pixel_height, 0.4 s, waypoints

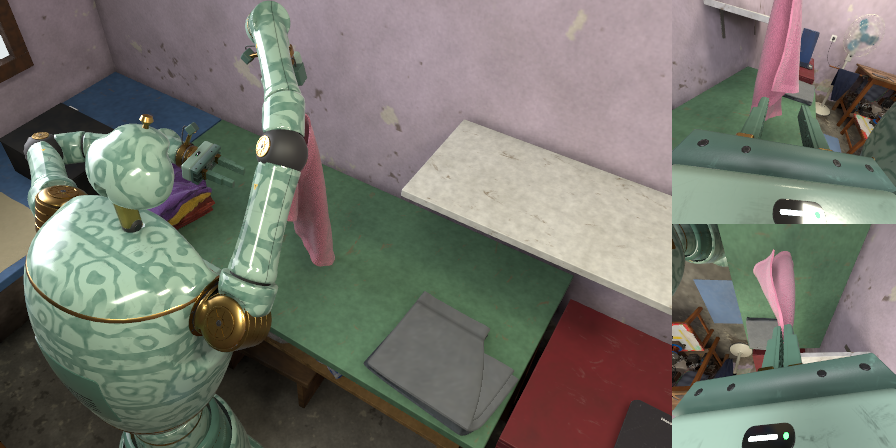R -90 795 1102, 22 97 -7, 32 -1 95, 3. L -257 1019 1148, 91 14 -40, -41 0 -91, 42. Base. Camera 1296, 0 72 69, 100 0 0

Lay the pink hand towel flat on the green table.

R297114501501519504498 L238182274500500500500 B500500500
